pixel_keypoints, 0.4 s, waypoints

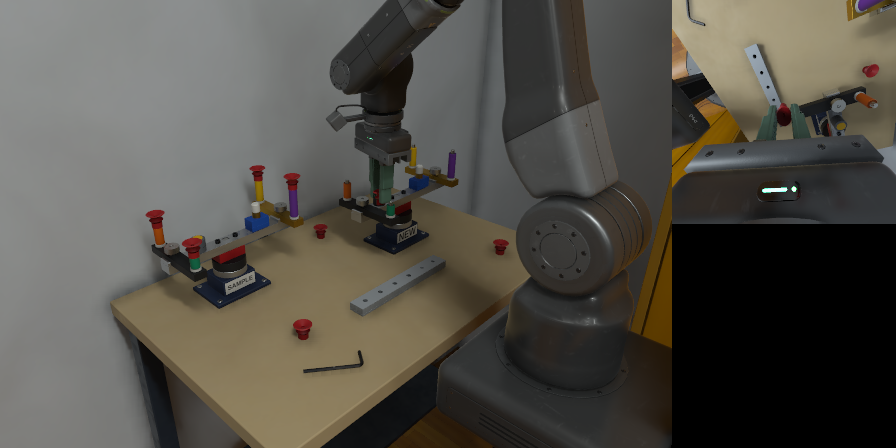R 80 -55 1005, 1 90 44, -48 -38 79, 19. Base. Camera 1380, -2 -90 -44

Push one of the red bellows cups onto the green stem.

R556347539557443545552438530 B500500500
